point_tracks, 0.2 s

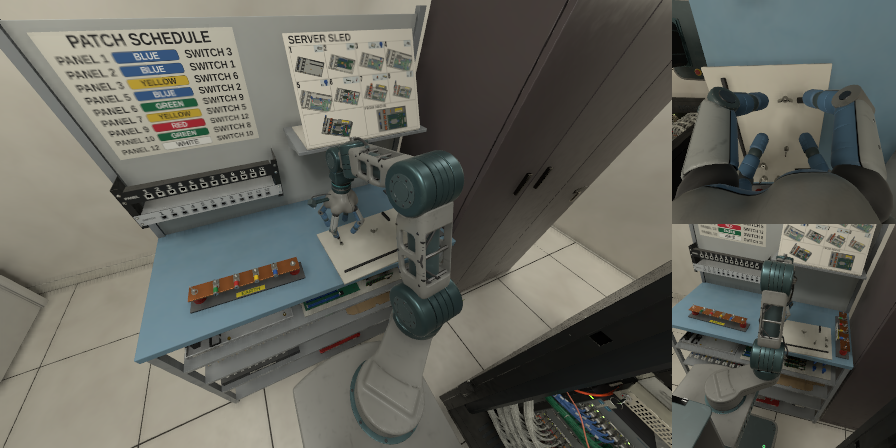R 16 7 795, 0 72 70, 36 -65 67, 67, tips 0 -41 158, 46 0 158, 0 46 158, -47 0 158. Base. Camera 675, 0 -71 -70
0: (340.0, 198.0, 0.711)
1: (335.1, 233.3, 0.765)
2: (343.6, 217.1, 0.824)
3: (0.000, -0.041, 0.158)
4: (0.046, 0.000, 0.158)
5: (0.000, 0.046, 0.158)
6: (-0.047, 0.000, 0.158)
base: (0.000, 0.000, 0.000)

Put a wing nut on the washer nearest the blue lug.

0: (341.9, 200.2, 0.721)
1: (338.2, 232.5, 0.784)
2: (343.9, 220.4, 0.827)
3: (0.000, -0.028, 0.157)
4: (0.033, 0.000, 0.157)
5: (0.000, 0.033, 0.157)
6: (-0.034, 0.000, 0.157)
